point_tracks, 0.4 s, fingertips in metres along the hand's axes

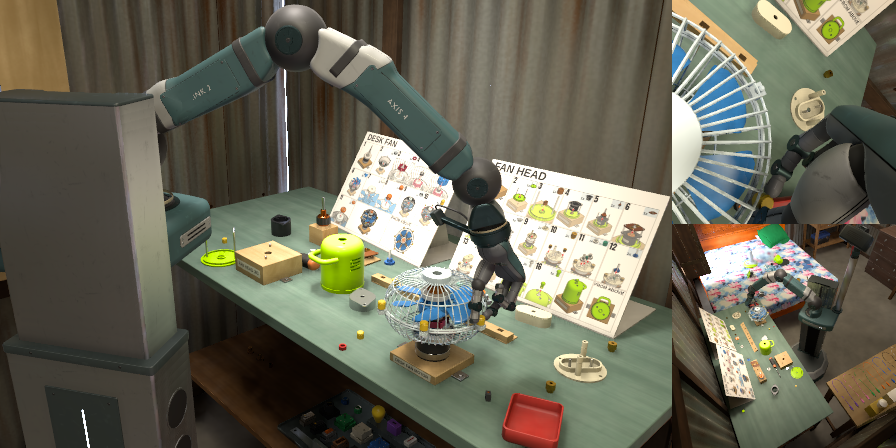R 259 158 1010, -25 97 -2, 85 23 47, 10, tips 18 16 125, 20 40 115, 5 40 64. Base. Camera 615, 0 -94 -33
0: (507.4, 248.2, 1.013)
1: (483.3, 316.4, 1.003)
2: (496.3, 319.2, 1.017)
3 thumb: (0.018, 0.016, 0.125)
4 index: (0.020, 0.040, 0.115)
5 middle: (0.005, 0.040, 0.064)
base: (0.000, 0.000, 0.000)

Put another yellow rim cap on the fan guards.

0: (507.4, 248.2, 1.013)
1: (482.0, 316.1, 1.002)
2: (497.6, 319.4, 1.019)
3 thumb: (0.021, 0.009, 0.125)
